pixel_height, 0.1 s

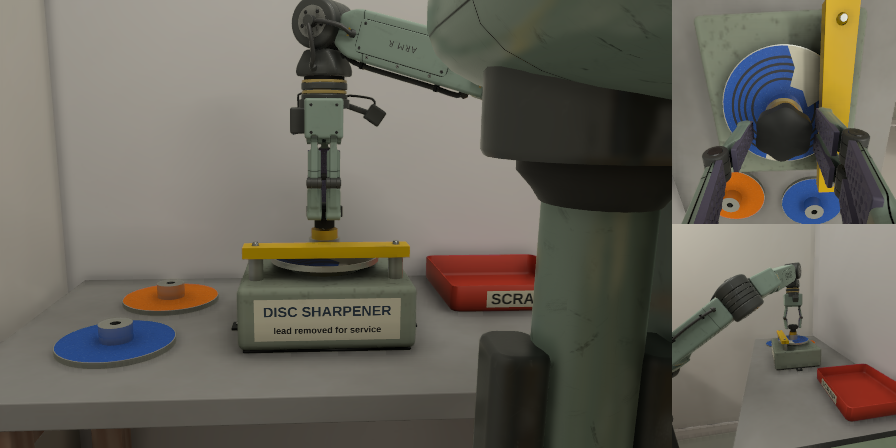R -17 122 839, 0 100 0, 1 0 -100, 57. Camera 304, 0 18 98, 100 0 0

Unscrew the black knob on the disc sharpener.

R324203183500502500500
